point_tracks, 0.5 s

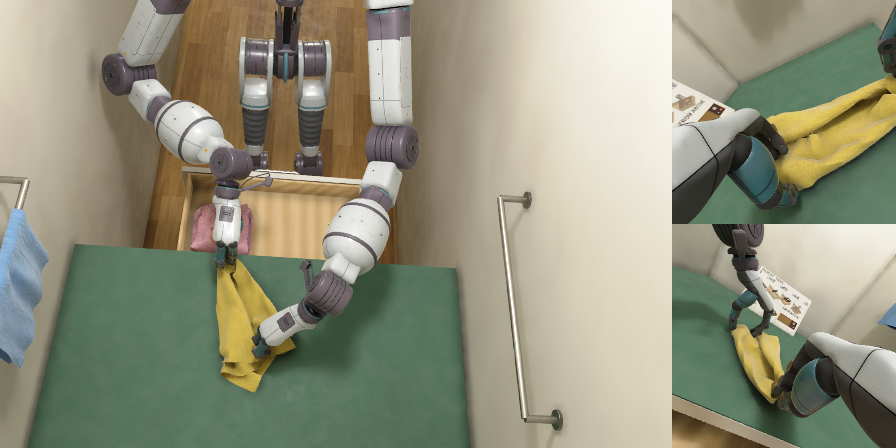R -280 92 1651, -13 73 67, -7 67 -74, 0, tips 16 45 153, 30 59 153, 6 66 156. L -149 290 1592, -11 46 88, 84 -43 32, 52, tips 21 -22 153, 30 -94 155, 6 -94 154. Base. Camera 2385, 11 -45 -88
0: (229.1, 224.4, 1.571)
1: (228.9, 255.2, 1.659)
2: (227.4, 260.6, 1.644)
3: (0.016, 0.045, 0.153)
4: (0.030, 0.059, 0.153)
5: (0.006, 0.066, 0.156)
10: (277.4, 322.9, 1.486)
11: (288.4, 331.1, 1.603)
12: (263.5, 344.9, 1.580)
13: (0.021, -0.022, 0.153)
14: (0.030, -0.094, 0.155)
15: (0.006, -0.094, 0.154)
base: (0.000, 0.000, 0.000)

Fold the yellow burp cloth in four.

3: (0.024, 0.075, 0.142)
4: (0.028, 0.044, 0.147)
5: (0.007, 0.055, 0.150)
10: (277.4, 322.9, 1.486)
11: (285.6, 332.7, 1.600)
12: (266.4, 343.3, 1.582)
13: (0.021, -0.029, 0.153)
14: (0.030, -0.082, 0.155)
15: (0.006, -0.085, 0.154)
